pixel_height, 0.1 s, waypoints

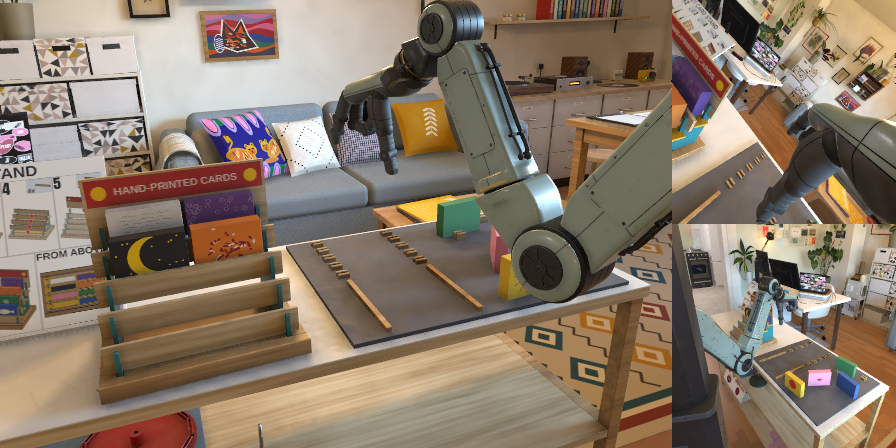R 39 200 898, -10 97 22, -65 -24 73, 83, tips 19 -13 147, 20 125 148, 8 52 89, -13 48 79. Base. Camera 469, -1 35 94, 100 4 0

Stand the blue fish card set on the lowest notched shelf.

R399154248490549507499t500501501i499500501m500500500r500500500 B500500499
